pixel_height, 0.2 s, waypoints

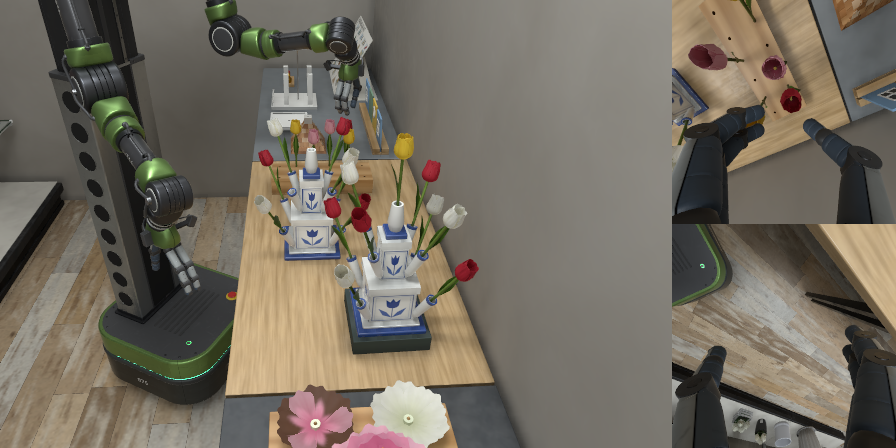R -357 792 921, 9 99 -10, 75 -13 -64, 126, tips 0 -75 146, 12 74 147, -12 74 147. L 53 614 1514, -2 100 -2, 49 2 87, 42, tips 0 30 145, 12 -29 146, -12 -29 147. Base. Camera 873, 1 57 82, 100 -2 0

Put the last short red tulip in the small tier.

R172275080i500500500m500500500 L347109242499494499499t500500500i500500500m500500500 B500500500
